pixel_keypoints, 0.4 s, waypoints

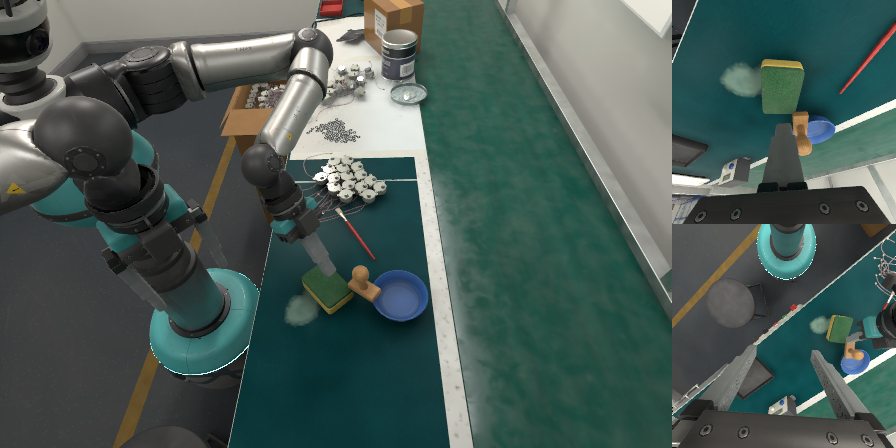R -193 73 488, 8 63 77, 74 -55 38, 80. L -15 84 696, 45 78 44, 65 -63 44, 0. Camera 685, -8 -63 -77

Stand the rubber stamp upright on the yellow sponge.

R311495500 L463487505505546516485578492
